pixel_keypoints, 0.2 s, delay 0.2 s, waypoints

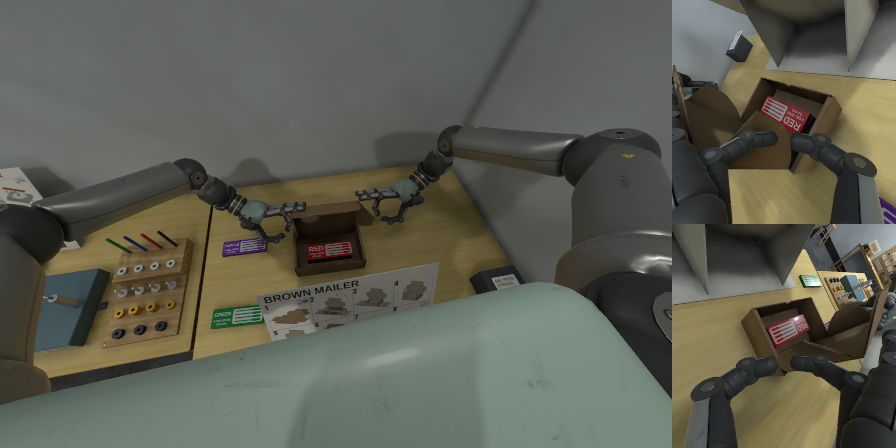R 136 -19 708, -69 68 25, -72 -57 -41, 12, tips 0 -16 129, 23 102 129, 0 14 130, -23 101 131. L -150 30 686, 79 51 35, -61 74 29, 12, tips 0 15 128, 23 -104 127, 0 -14 131, -23 -100 131. Base. Head -12 58. Camera 1537, 0 -53 -85

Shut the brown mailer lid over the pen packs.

R563455504536499498532492504t500500500i500500500m500500500r500501499 L415482500447521502454505498t500500500i500501501m500501500r500497498 B500500500
